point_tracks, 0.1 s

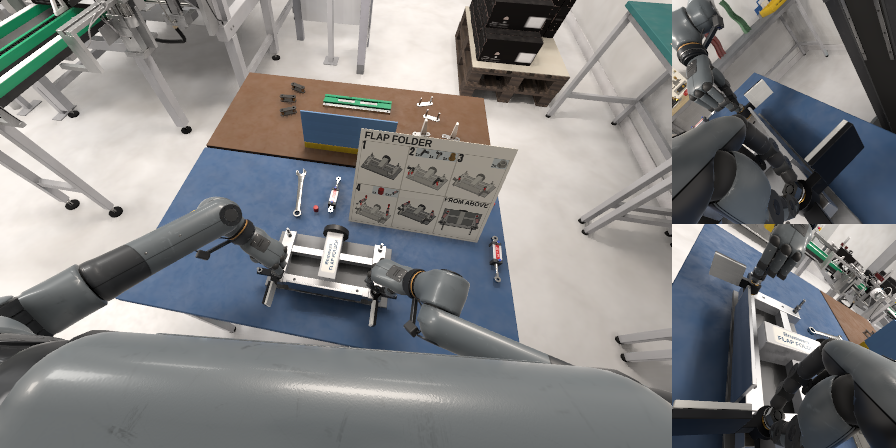R 110 166 699, -4 47 88, -75 -60 28, 2, tips 13 33 123, 24 58 125, 6 45 64, -14 43 56. L -166 122 725, 5 51 86, -91 -32 25, 1, tips 14 -34 123, 25 -60 124, 6 -45 63, -13 -42 57. Base. Head 4 60. Camera 777, 0 -50 -87
0: (386.7, 272.4, 0.593)
1: (380.2, 289.0, 0.696)
2: (373.7, 283.6, 0.702)
3: (0.013, 0.033, 0.123)
4: (0.024, 0.058, 0.125)
5: (0.006, 0.045, 0.064)
6: (-0.014, 0.043, 0.056)
10: (261.3, 249.1, 0.622)
11: (270.8, 266.4, 0.727)
12: (277.5, 269.2, 0.722)
13: (0.014, -0.034, 0.123)
14: (0.025, -0.060, 0.124)
15: (0.006, -0.045, 0.063)
16: (-0.013, -0.042, 0.057)
base: (0.000, 0.000, 0.000)
head: (0.069, 1.048)

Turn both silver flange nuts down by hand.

0: (386.0, 274.2, 0.591)
1: (379.4, 290.3, 0.694)
2: (375.5, 283.5, 0.702)
3: (0.023, 0.058, 0.113)
4: (0.023, 0.033, 0.112)
5: (0.006, 0.045, 0.063)
6: (-0.013, 0.043, 0.056)
10: (262.7, 248.0, 0.623)
11: (272.5, 265.6, 0.729)
12: (277.1, 270.3, 0.721)
13: (0.022, -0.059, 0.114)
14: (0.023, -0.037, 0.114)
16: (-0.013, -0.041, 0.058)
